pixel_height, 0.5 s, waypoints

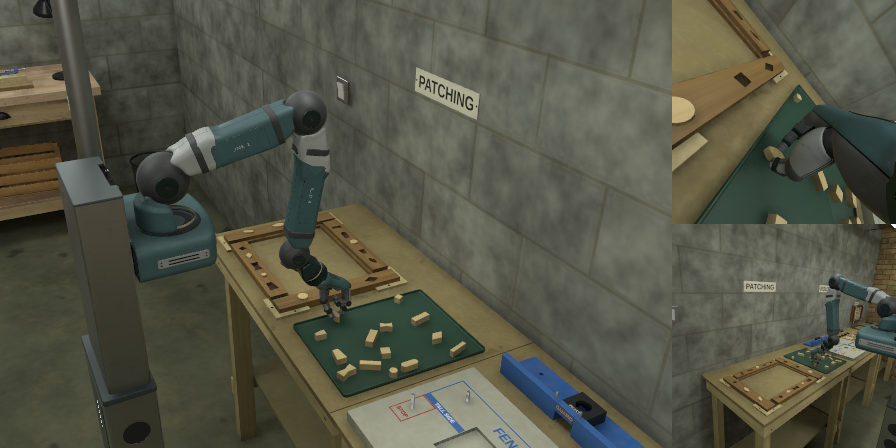R 5 1039 1512, 4 100 -8, 89 0 45, 4, tips 15 33 124, 16 60 125, 7 44 69. Base. Camera 1073, 0 46 89, 100 0 0

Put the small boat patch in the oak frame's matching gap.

R335308047500500500496t501504499i500498499m500500500 B500500500
